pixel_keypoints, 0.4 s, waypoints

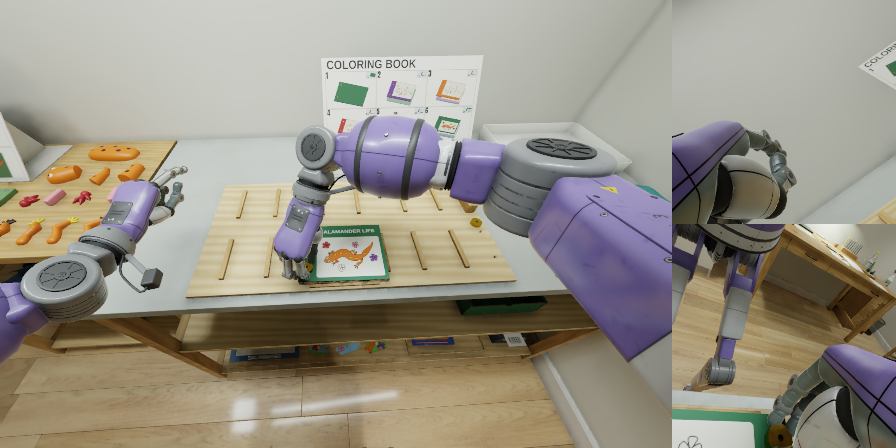R -58 82 477, 0 65 76, -48 67 -57, 16, tips 14 31 125, 25 61 126, 6 62 125, -10 40 63. L -320 -46 492, 3 -14 99, -3 99 14, 0, tips 33 -78 95, 29 -110 121, 5 -40 64, -10 -38 59. Base. Head -3 49. Camera 458, 0 -65 -76

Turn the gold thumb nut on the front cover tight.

R463501502476559484465561520t502514496i498492497m500494498r500500496 L290470500t500500500i500500500m500501500r500500500 B500500500 E500500
